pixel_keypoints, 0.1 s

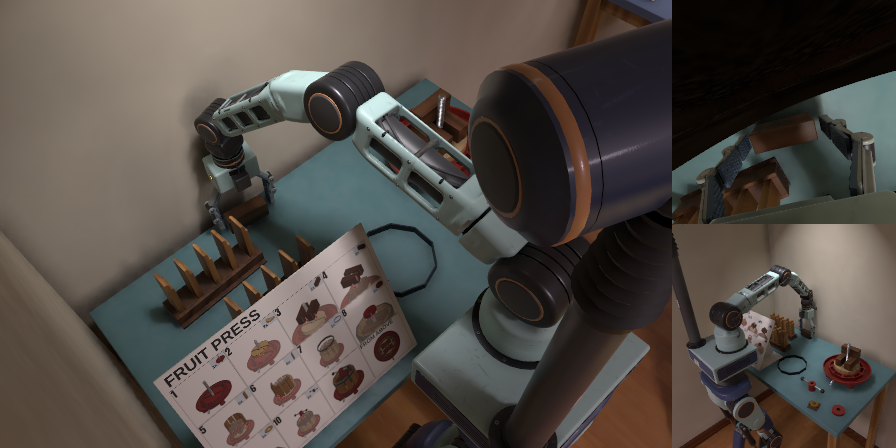R -202 -31 1382, 6 57 82, 84 -48 27, 113. Base. Camera 1919, -7 -57 -82

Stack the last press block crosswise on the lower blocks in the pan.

R399427500383499500435457500 B500500500
